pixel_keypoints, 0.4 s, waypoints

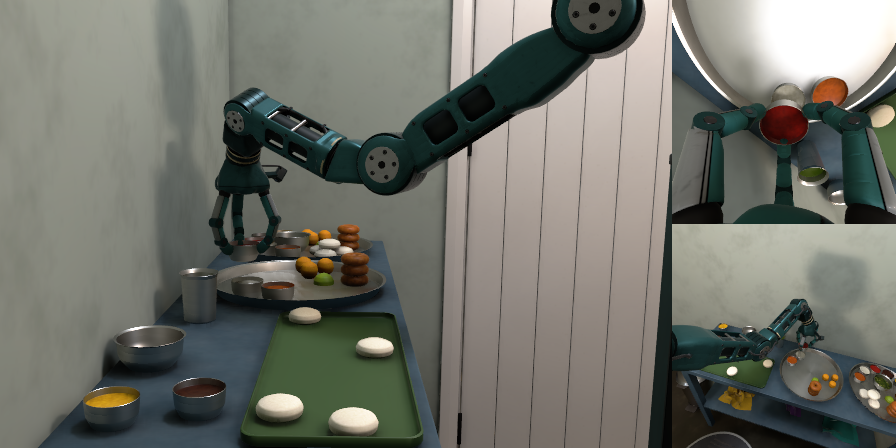R -165 36 1247, -1 99 15, 30 14 -94, 50, tips 0 -33 152, 29 17 152, -29 17 152. Base. Camera 323, 1 -99 -15

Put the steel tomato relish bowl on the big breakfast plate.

R401450546399541540403549553t500507498i490494497m512493496 B500500500
